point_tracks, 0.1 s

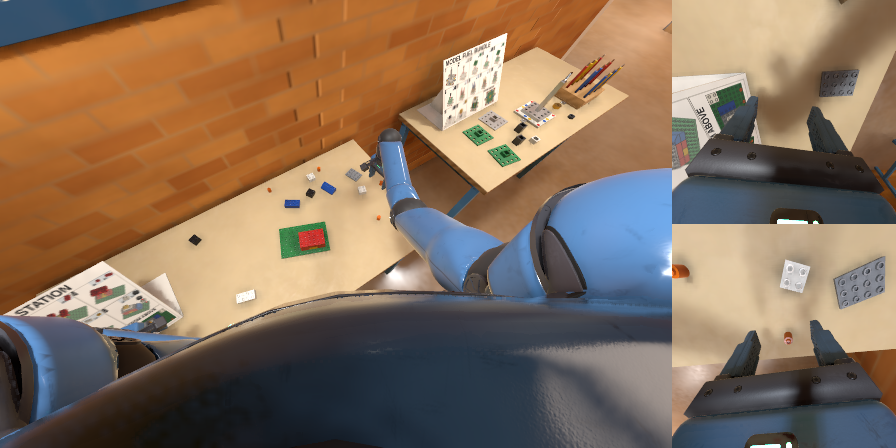R 182 -189 963, 0 43 90, -61 -71 34, 71. L -518 352 664, 0 43 90, 39 83 -40, 70. Base. Camera 1582, 0 -44 -90
0: (382.7, 159.9, 0.855)
1: (384.6, 186.0, 0.947)
2: (370.3, 172.4, 0.978)
10: (126.4, 343.8, 0.556)
11: (161.6, 358.0, 0.646)
12: (159.3, 326.3, 0.682)
base: (0.000, 0.000, 0.000)

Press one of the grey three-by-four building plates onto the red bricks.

0: (383.2, 160.0, 0.857)
1: (384.9, 186.0, 0.950)
2: (370.7, 172.5, 0.981)
10: (127.2, 343.2, 0.555)
11: (162.2, 357.5, 0.645)
12: (159.8, 325.8, 0.682)
base: (0.009, -0.030, 0.089)
